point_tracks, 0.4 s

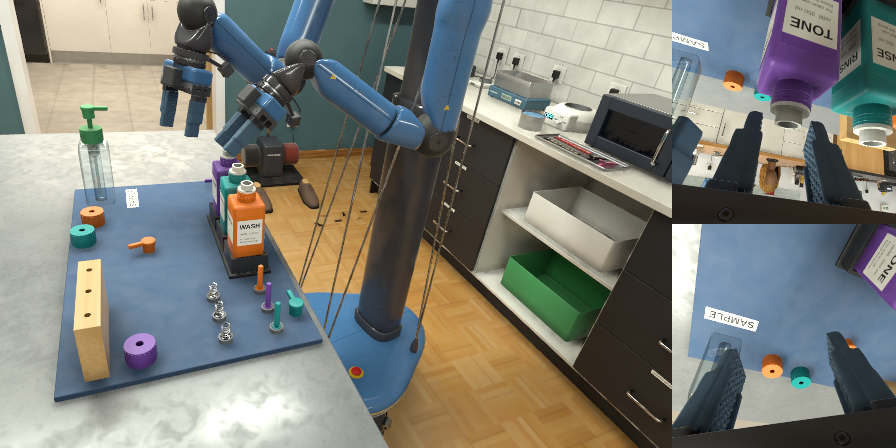R -325 -204 959, -26 92 29, 81 37 -46, 68. L -212 -156 904, -67 74 -1, 55 48 -69, 36. Base. Camera 532, 12 -86 -50
0: (187.7, 65.8, 0.924)
1: (164.6, 119.1, 0.979)
2: (192.5, 130.8, 0.939)
10: (267.8, 97.6, 0.906)
11: (232.4, 148.3, 0.885)
12: (221.4, 138.1, 0.924)
base: (0.000, 0.000, 0.000)

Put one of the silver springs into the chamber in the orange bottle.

0: (187.7, 65.8, 0.923)
1: (164.6, 119.1, 0.979)
2: (192.5, 130.8, 0.939)
10: (264.0, 85.2, 0.846)
11: (227.0, 141.0, 0.838)
12: (218.6, 130.3, 0.879)
